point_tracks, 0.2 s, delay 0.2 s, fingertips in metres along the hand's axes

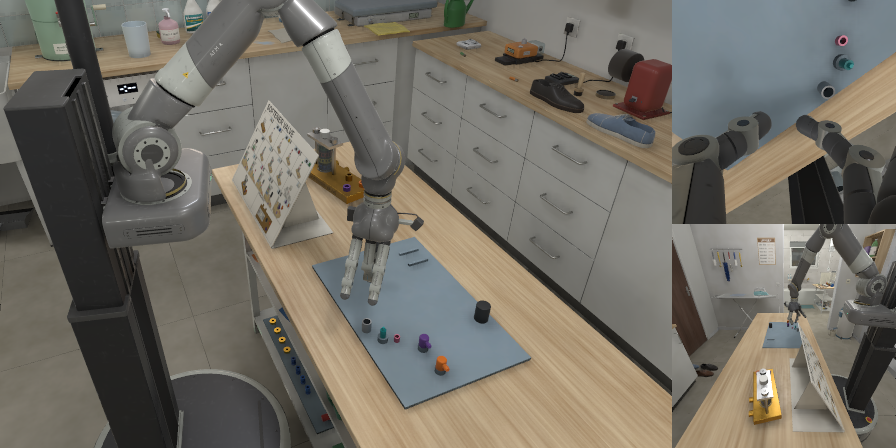R 86 103 1272, -1 85 53, -31 50 -81, 25, tips 0 -26 176, 30 124 158, 0 23 178, -30 125 157. Base. Camera 936, 0 -82 -57
0: (374.9, 223.3, 1.209)
1: (374.7, 261.9, 1.290)
2: (369.8, 273.0, 1.253)
3 thumb: (0.000, -0.026, 0.176)
4 index: (0.030, 0.124, 0.158)
5 middle: (0.000, 0.023, 0.178)
6 ring: (-0.030, 0.125, 0.157)
base: (0.000, 0.000, 0.000)

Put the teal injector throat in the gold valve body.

0: (385.5, 260.6, 1.148)
1: (385.9, 299.2, 1.228)
2: (376.9, 310.7, 1.194)
3 thumb: (0.000, -0.026, 0.175)
4 index: (0.030, 0.125, 0.157)
6 ring: (-0.030, 0.124, 0.157)
